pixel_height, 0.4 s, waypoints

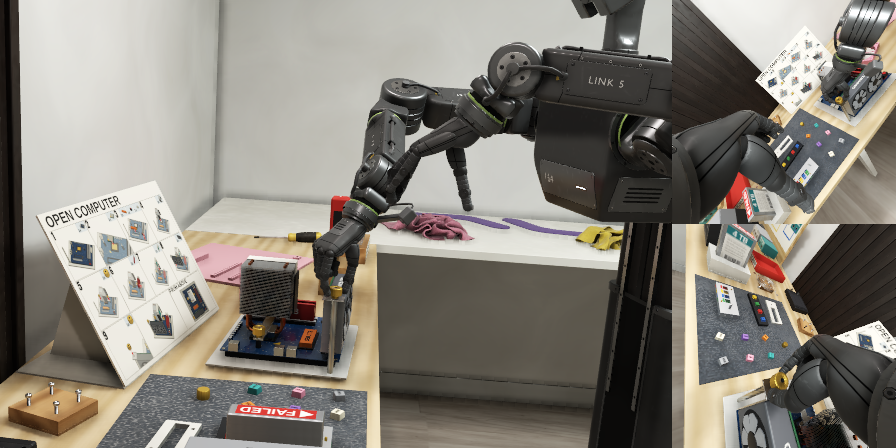R 23 355 1200, 0 100 0, -78 0 -62, 13, tips 14 22 104, 12 57 105, 6 38 58, -8 34 53, -18 34 47. L 139 162 998, 0 100 0, 95 0 -30, 81, tips 13 10 103, 18 -89 104, 3 -90 105, -11 -90 102, -24 -88 86. Base. Camera 513, 1 20 98, 100 -6 0

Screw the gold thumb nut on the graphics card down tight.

R335288158500500500493t484506500i515495500r500500499l500500500 L430199351500500500500 B500500500
